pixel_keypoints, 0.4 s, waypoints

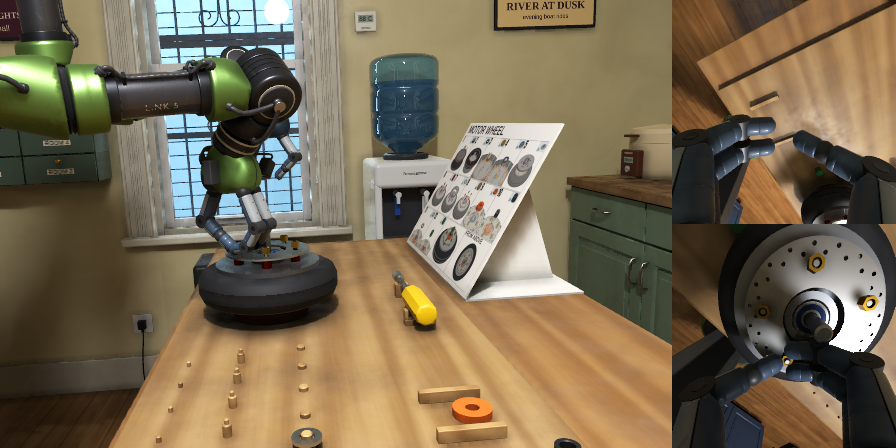R -140 40 788, 4 98 18, 86 6 -50, 1, tips 0 -10 129, 12 9 131, -12 8 131. L -132 -92 1157, 4 98 18, 91 4 -41, 16, tips 0 17 129, 12 -16 131, -12 -15 131. Base. Camera 284, -4 -98 -18

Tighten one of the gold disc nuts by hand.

R395417501397542502404545500t500503498i500498499m500498499 L432345500444433499427432501t500500500i500500500m500500500 B500500500
